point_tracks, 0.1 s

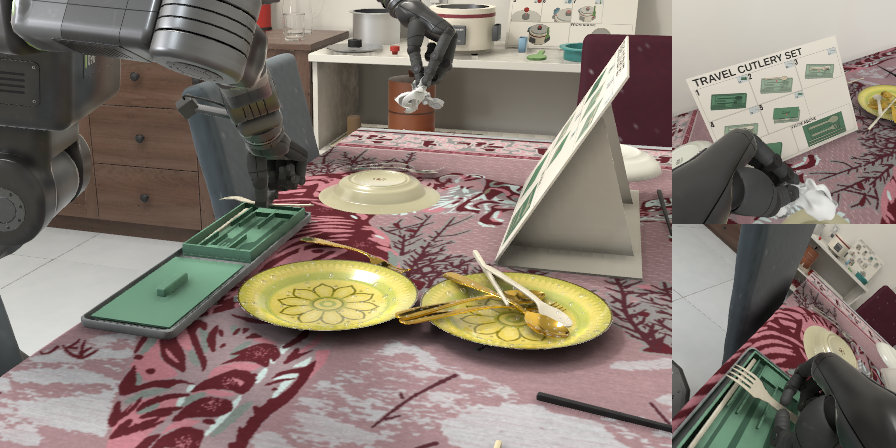R -100 -25 1359, 1 95 32, 27 -31 91, 0, tips 18 35 106, 19 54 108, 7 45 65, -10 42 57, -22 41 52. L 147 -235 1452, -13 99 -9, -94 -10 32, 0, tips 17 -39 125, 24 -50 126, 6 -45 125, -10 -43 56, -22 -42 51. Base. Camera 1197, -1 -95 -32
0: (266.1, 129.1, 1.321)
1: (266.8, 208.5, 1.350)
2: (271.2, 204.6, 1.368)
3: (0.018, 0.035, 0.106)
4: (0.019, 0.054, 0.108)
5: (0.007, 0.045, 0.065)
6: (-0.010, 0.042, 0.057)
7: (-0.022, 0.041, 0.052)
10: (434.4, 7.1, 1.463)
11: (419.4, 78.1, 1.455)
12: (431.4, 78.6, 1.449)
13: (0.017, -0.039, 0.125)
14: (0.024, -0.050, 0.126)
15: (0.006, -0.045, 0.125)
16: (-0.010, -0.043, 0.056)
17: (-0.022, -0.042, 0.051)
base: (0.000, 0.000, 0.000)

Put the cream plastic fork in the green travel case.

0: (266.2, 133.3, 1.323)
1: (266.8, 212.5, 1.352)
2: (271.3, 208.6, 1.371)
3: (0.017, 0.039, 0.105)
4: (0.020, 0.049, 0.105)
6: (-0.010, 0.043, 0.057)
7: (-0.021, 0.041, 0.053)
10: (434.3, 7.0, 1.464)
11: (419.3, 78.0, 1.456)
12: (431.4, 78.6, 1.449)
13: (0.016, -0.052, 0.121)
14: (0.022, -0.043, 0.123)
15: (0.005, -0.042, 0.124)
17: (-0.021, -0.041, 0.051)
